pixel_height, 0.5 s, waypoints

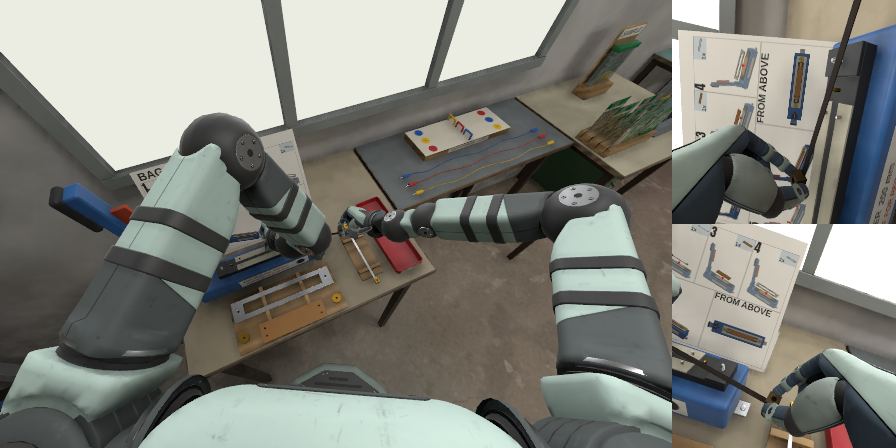R 16 638 390, -50 86 -9, -19 -1 98, 3, tips 13 29 104, 13 51 106, 5 38 54, -8 35 49. L -182 639 352, -49 87 -8, 19 2 -98, 5, tips 13 -24 104, 14 -46 105, 5 -37 55, -8 -35 49. Base. Head 4 57. Camera 758, 0 84 54, 100 0 0

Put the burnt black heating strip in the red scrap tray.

R341230120500500500497t501505499i500495498m500500500r500499500 L267242120500500500495t501493498i501507498m500500500r500500500 B495510337 E497498
